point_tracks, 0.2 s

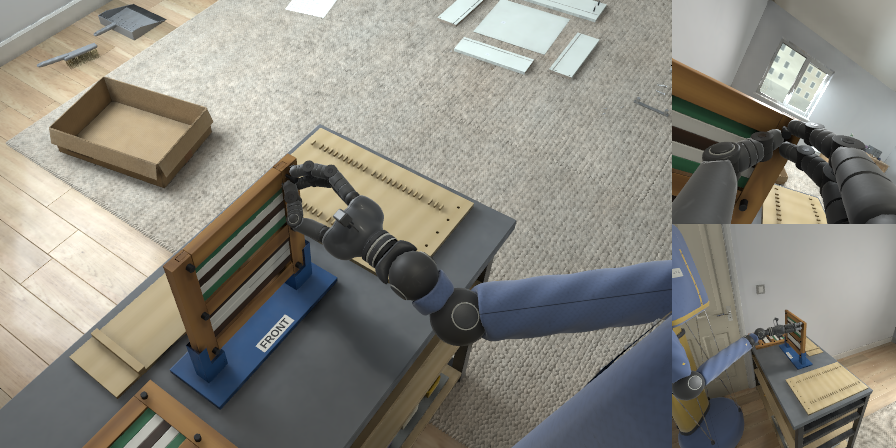R -66 -68 1190, -71 -56 43, 65 -76 8, 0, tips 0 -12 176, 15 14 179, -15 4 175. Base. Camera 1189, -2 -65 -76
0: (346.6, 222.9, 1.139)
1: (292.7, 188.0, 1.190)
2: (300.3, 179.2, 1.191)
3: (0.000, -0.012, 0.176)
4: (0.015, 0.014, 0.179)
5: (-0.015, 0.004, 0.175)
base: (0.000, 0.000, 0.000)

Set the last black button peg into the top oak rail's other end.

0: (346.3, 222.9, 1.139)
1: (291.9, 188.6, 1.190)
2: (300.7, 178.5, 1.192)
3: (0.000, -0.015, 0.176)
4: (0.015, 0.016, 0.178)
5: (-0.015, 0.007, 0.175)
